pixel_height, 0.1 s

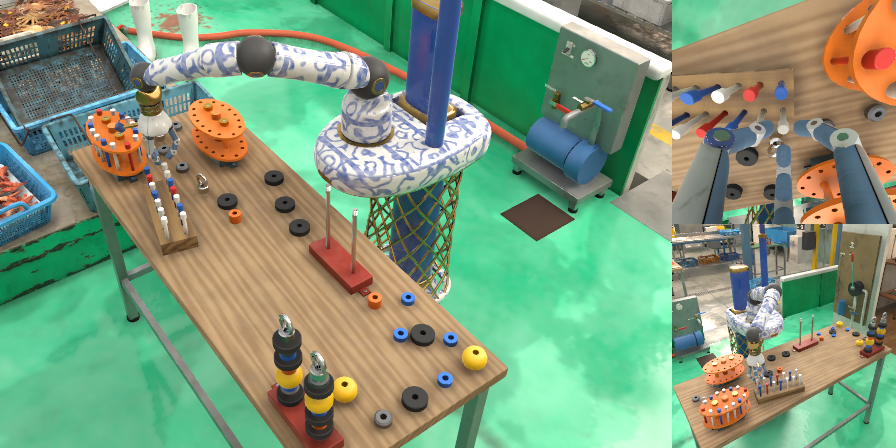R -480 1188 1606, 0 100 0, 19 0 98, 27, tips 0 -21 146, 18 11 147, -19 10 146. Base. Camera 1326, 1 67 74, 100 -1 0

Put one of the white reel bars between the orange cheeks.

R161157131500500500499t500501500i499499500m501500500 B500500500
